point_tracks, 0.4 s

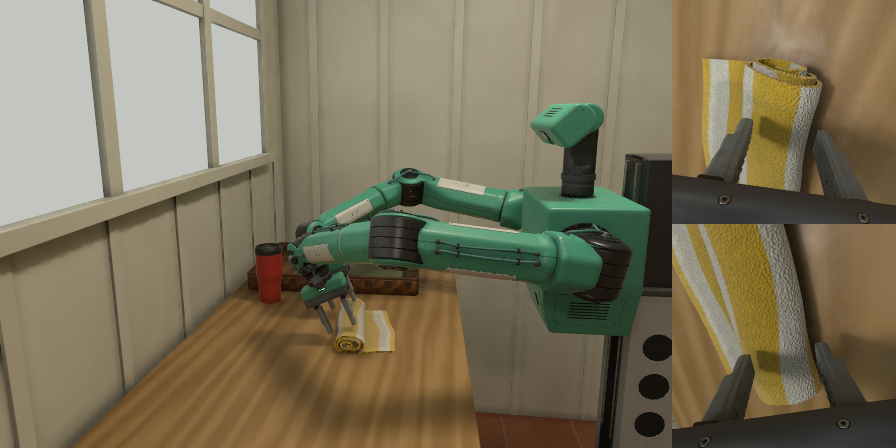R 18 215 1514, 41 90 14, -90 38 20, 54. L 12 251 1353, 41 90 14, -90 38 19, 54. Base. Camera 585, -1 -98 -21
0: (323.8, 261.6, 1.497)
1: (353.5, 295.0, 1.507)
2: (329.6, 304.3, 1.522)
10: (320.1, 280.6, 1.336)
11: (326.6, 328.1, 1.360)
12: (353.3, 317.9, 1.346)
base: (0.000, 0.000, 0.000)

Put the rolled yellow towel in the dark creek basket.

0: (322.7, 271.1, 1.503)
1: (353.5, 303.3, 1.512)
2: (330.1, 313.3, 1.527)
10: (319.0, 291.1, 1.343)
11: (327.2, 338.1, 1.365)
12: (353.4, 327.1, 1.351)
